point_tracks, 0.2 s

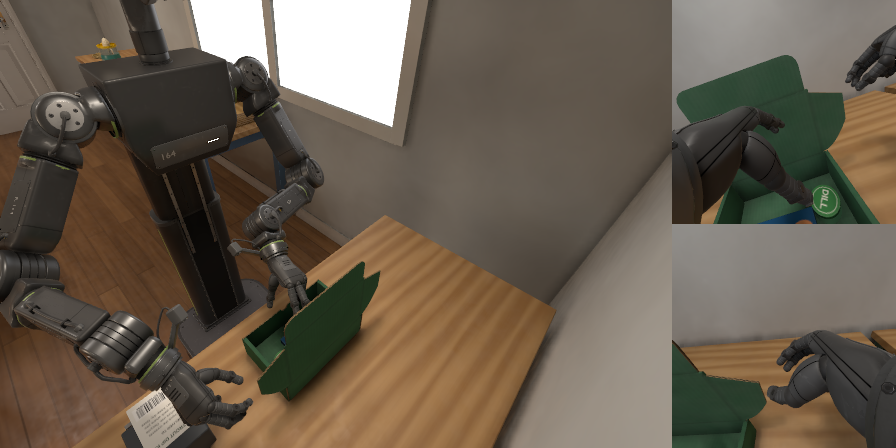R -159 279 517, 62 32 71, 45 59 -67, 29, tips 13 19 104, 20 61 105, 5 61 106, -8 34 55, -18 33 50. L -110 187 670, -5 99 15, -78 -13 62, 81, tips 12 11 103, 20 -89 104, 6 -90 105, -9 -34 54, -18 -33 49. Base. Camera 1563, 3 -76 -65
0: (166.4, 396.2, 0.432)
1: (235.7, 377.4, 0.534)
2: (243.2, 405.7, 0.501)
3: (0.013, 0.019, 0.104)
4: (0.020, 0.061, 0.105)
5: (0.005, 0.061, 0.106)
6: (-0.008, 0.034, 0.055)
7: (-0.018, 0.033, 0.050)
10: (285.2, 255.8, 0.653)
11: (268.8, 303.4, 0.702)
12: (300.5, 317.6, 0.639)
13: (0.012, 0.011, 0.103)
14: (0.020, -0.089, 0.104)
15: (0.006, -0.090, 0.105)
16: (-0.009, -0.034, 0.054)
17: (-0.018, -0.033, 0.049)
base: (0.000, 0.000, 0.000)

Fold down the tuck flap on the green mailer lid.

0: (166.9, 396.4, 0.433)
1: (236.0, 376.6, 0.536)
2: (243.8, 407.8, 0.500)
3: (0.012, 0.016, 0.105)
4: (0.020, 0.063, 0.105)
5: (0.005, 0.062, 0.106)
6: (-0.008, 0.034, 0.056)
10: (279.9, 240.5, 0.649)
11: (275.7, 293.5, 0.695)
12: (304.6, 299.1, 0.624)
15: (0.005, -0.090, 0.105)
16: (-0.009, -0.034, 0.055)
